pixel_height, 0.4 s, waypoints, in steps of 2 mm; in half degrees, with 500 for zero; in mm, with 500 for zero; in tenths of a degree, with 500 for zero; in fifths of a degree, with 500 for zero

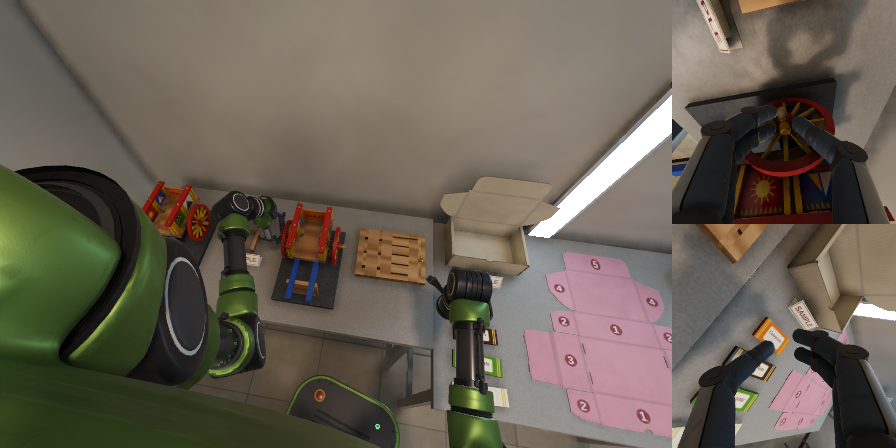R 348 843 299, 47 77 42, 56 -63 53, 20, tips 0 -19 146, 12 18 146, -12 18 147. L -184 856 512, 24 97 -4, 41 -6 91, 17, tips 0 18 146, 12 -16 146, -12 -16 147. Base. Head 25 57. Camera 1786, 0 84 54, 100 0 0

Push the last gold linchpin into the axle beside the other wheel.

R451284469491423488501t500500499i500500500m500500500 L278232465500500500501i500500500m500500500 B500500500
